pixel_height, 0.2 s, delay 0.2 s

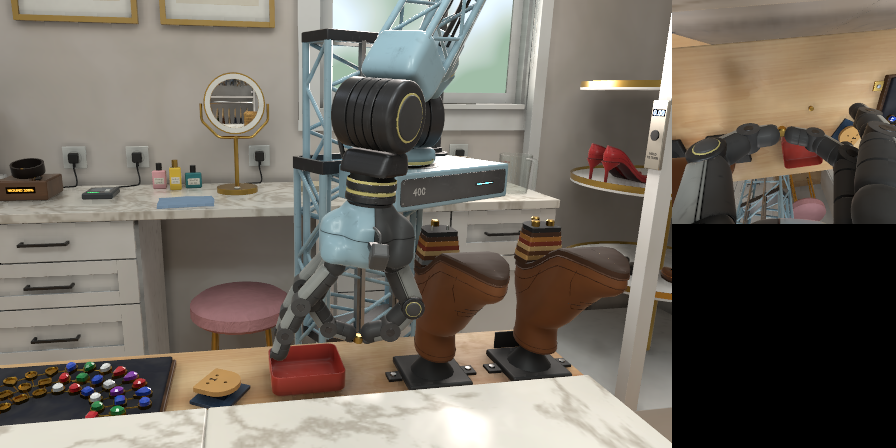R 28 301 624, -7 100 1, -100 -7 -3, 5, tips 0 -17 158, 30 94 177, 0 11 160, -30 94 176. Camera 436, 0 24 97, 100 -1 0

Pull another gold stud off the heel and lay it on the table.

R354406038497442507495t500506496i500501500m500487491r500501499
